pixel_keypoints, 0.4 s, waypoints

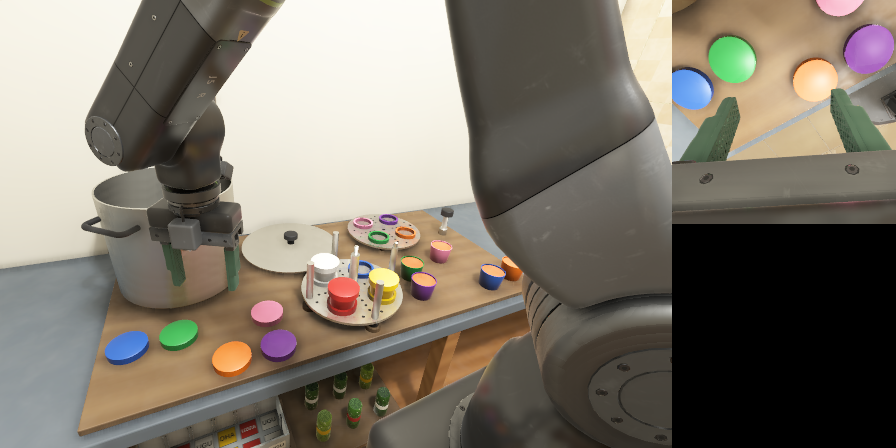R -196 82 480, -6 89 45, 100 8 -2, 72. Base. Camera 451, 7 -89 -45

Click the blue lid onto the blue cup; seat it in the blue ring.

R266478446267578483311606421
